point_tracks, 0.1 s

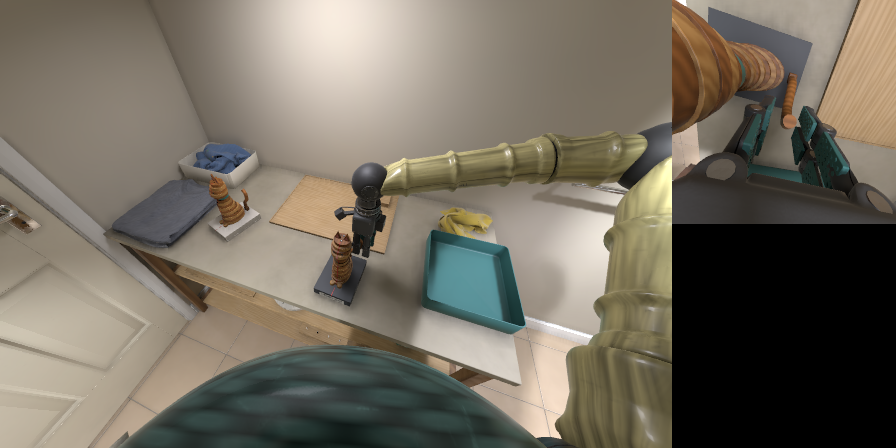R 83 64 678, 2 69 72, 40 -67 63, 34. Base. Head 4 46. Camera 657, 0 -69 -73
0: (365.7, 215.8, 0.591)
1: (359.6, 250.9, 0.661)
2: (365.3, 237.9, 0.695)
base: (0.000, 0.000, 0.000)
head: (0.071, 0.811)

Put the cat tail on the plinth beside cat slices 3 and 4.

0: (365.7, 215.5, 0.591)
1: (359.6, 251.0, 0.659)
2: (365.6, 237.4, 0.695)
